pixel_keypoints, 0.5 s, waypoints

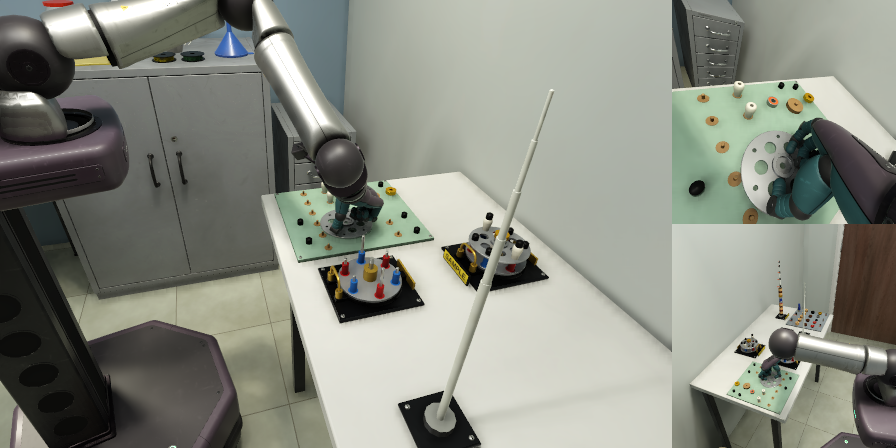R 23 2 851, -19 75 64, 60 -43 68, 22, tips 17 20 107, 17 71 108, 6 43 71, -10 40 63, -21 39 57. Base. Camera 486, 4 -82 -57

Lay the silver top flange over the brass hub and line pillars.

R535379371515467385522457378t500506498i501494498m500500495r500500495l500501497 B500500500
